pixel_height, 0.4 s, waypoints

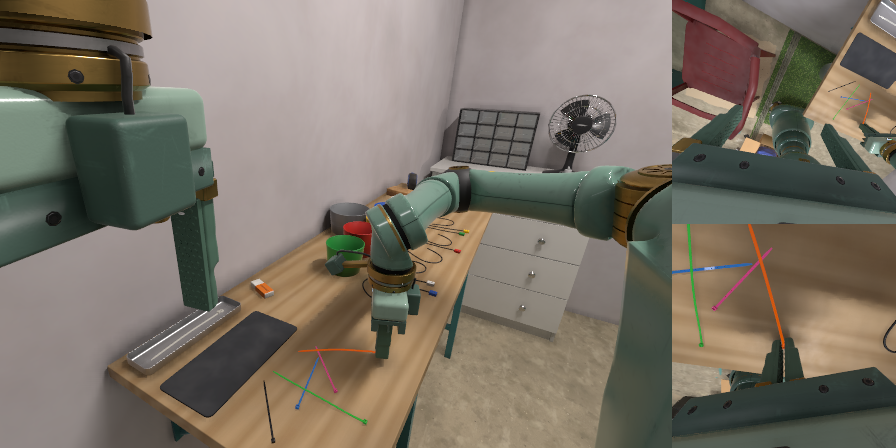R 90 384 436, 0 100 0, 11 0 99, 5. L -101 125 132, 0 100 0, 30 0 95, 110. Camera 408, 2 37 93, 100 -4 0

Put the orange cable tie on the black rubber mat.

R368323063500486500495 L117352283
